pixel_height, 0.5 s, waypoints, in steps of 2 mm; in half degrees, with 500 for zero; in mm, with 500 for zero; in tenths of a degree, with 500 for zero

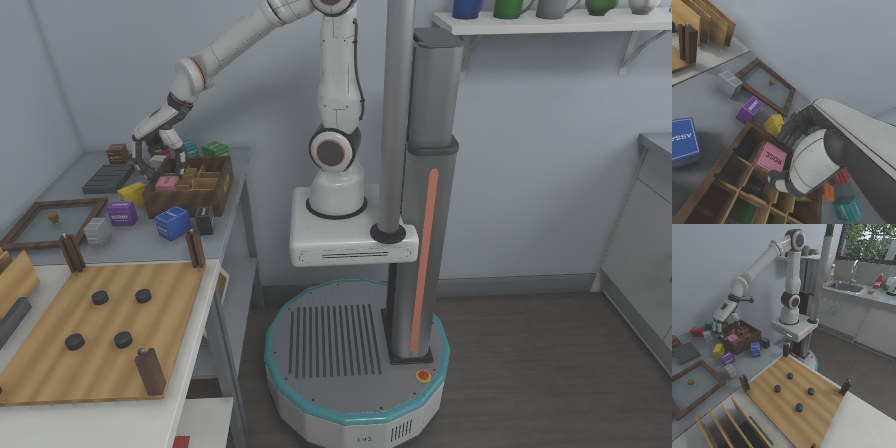R -488 561 1121, 0 100 4, -100 1 -4, 58, tips 21 27 177, 34 106 178, 9 106 178, -14 59 88, -31 56 80. Base. Camera 1441, -1 55 83, 100 1 0

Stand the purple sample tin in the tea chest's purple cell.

R161170441500500500510t500495500i500506500m500506500r500500504l500500503 B500500500
